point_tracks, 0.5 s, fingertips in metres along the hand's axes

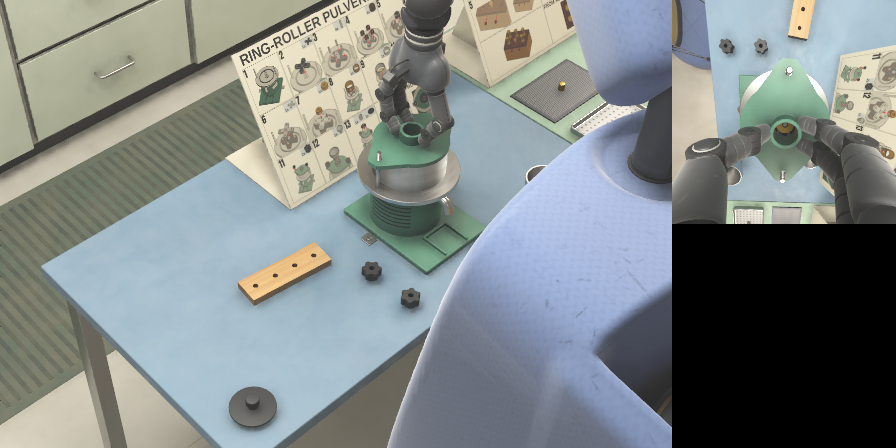R 130 -162 1777, -3 70 71, -68 -54 50, 32, tips 0 -28 176, 15 27 178, -15 26 177. Base. Camera 1360, 1 -70 -71
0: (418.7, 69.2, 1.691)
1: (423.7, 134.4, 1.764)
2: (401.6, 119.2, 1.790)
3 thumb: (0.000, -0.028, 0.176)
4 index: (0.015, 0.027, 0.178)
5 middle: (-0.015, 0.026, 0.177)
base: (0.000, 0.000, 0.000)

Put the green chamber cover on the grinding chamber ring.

0: (418.5, 70.9, 1.692)
1: (424.7, 136.8, 1.763)
2: (400.0, 119.8, 1.792)
3 thumb: (0.000, -0.031, 0.176)
4 index: (0.015, 0.031, 0.178)
5 middle: (-0.015, 0.030, 0.178)
